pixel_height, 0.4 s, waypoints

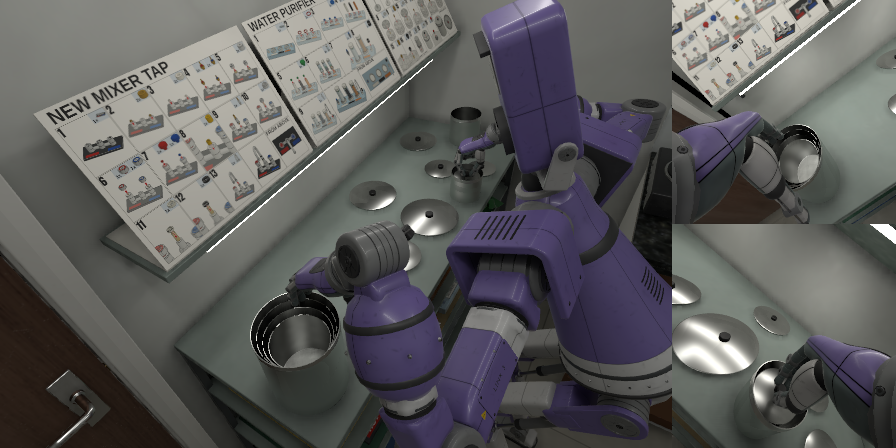R 331 754 1064, -4 100 2, -91 -4 41, 9, tips 16 34 124, 24 58 125, 6 58 125, -10 43 56. L -71 545 420, 0 100 0, 80 0 -60, 96, tips 15 12 123, 21 -106 124, 4 -106 125, -13 -107 122. Base. Camera 847, -8 65 75, 99 11 0

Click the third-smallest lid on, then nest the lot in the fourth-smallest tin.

R467171093500500500504t500498500i500503500m500503500r500500500 L331304301 B500500500
